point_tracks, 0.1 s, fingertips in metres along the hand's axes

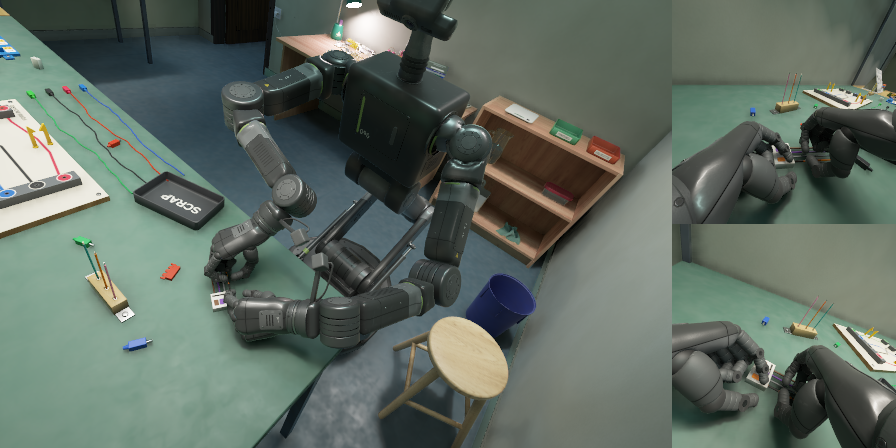R -220 116 677, -29 83 47, -86 -1 -51, 0, tips 17 37 106, 19 57 108, 6 44 74, -10 41 66, -21 39 60. L -192 143 657, -58 -8 81, 81 -9 58, 2, tips 16 -30 123, 23 -58 124, 5 -37 71, -9 -35 64, -20 -35 58. Base. Camera 597, 24 -71 -66
0: (235.7, 231.7, 0.620)
1: (232.2, 279.6, 0.682)
2: (222.1, 280.4, 0.672)
3 thumb: (0.017, 0.037, 0.106)
4 index: (0.019, 0.057, 0.108)
5 middle: (0.006, 0.044, 0.074)
6 ring: (-0.010, 0.041, 0.066)
7 little: (-0.021, 0.039, 0.060)
10: (262.6, 313.7, 0.560)
11: (243.3, 294.0, 0.663)
12: (232.4, 296.4, 0.650)
13 thumb: (0.016, -0.030, 0.123)
14 index: (0.023, -0.058, 0.124)
15 middle: (0.005, -0.037, 0.071)
16 ring: (-0.009, -0.035, 0.064)
17 little: (-0.020, -0.035, 0.058)
base: (0.000, 0.000, 0.000)

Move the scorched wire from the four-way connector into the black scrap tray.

0: (237.6, 235.9, 0.622)
1: (232.1, 283.6, 0.682)
2: (222.2, 284.4, 0.671)
3 thumb: (0.017, 0.037, 0.107)
5 middle: (0.007, 0.044, 0.074)
6 ring: (-0.010, 0.041, 0.067)
10: (261.7, 316.9, 0.569)
11: (244.2, 297.6, 0.674)
12: (232.6, 300.3, 0.660)
13 thumb: (0.013, -0.029, 0.124)
14 index: (0.022, -0.058, 0.124)
15 middle: (0.005, -0.036, 0.071)
17 little: (-0.019, -0.035, 0.059)
